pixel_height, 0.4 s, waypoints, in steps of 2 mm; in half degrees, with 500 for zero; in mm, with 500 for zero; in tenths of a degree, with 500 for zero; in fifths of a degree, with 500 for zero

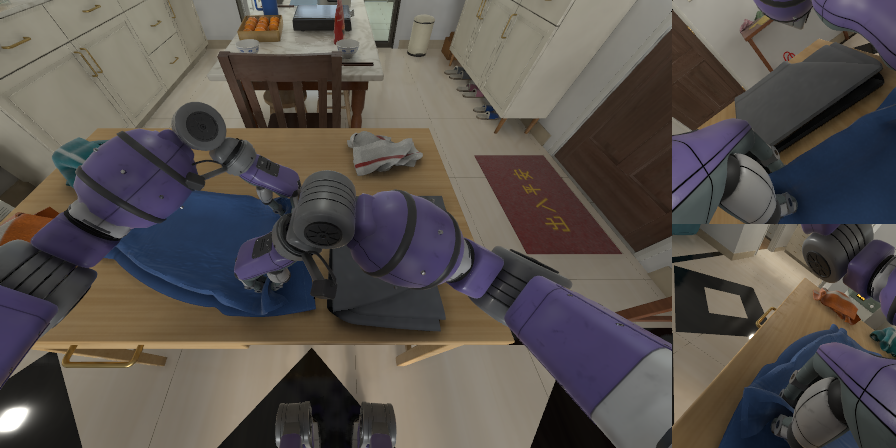R -114 405 154, 0 100 0, -100 0 -1, 0, tips 16 43 122, 21 58 125, 5 58 125, -13 53 122. L -110 404 318, -1 100 0, -100 -1 0, 1, tips 15 -41 123, 22 -58 125, 5 -57 125, -13 -53 122. Base. Head 0 54. Camera 1216, 0 81 58, 100 0 0

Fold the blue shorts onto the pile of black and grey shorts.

R268277423499500500500t505534479i499475488m500487494r500498499 L283202423500500500499t506463478i498525488m500512494r500501500 B500500500
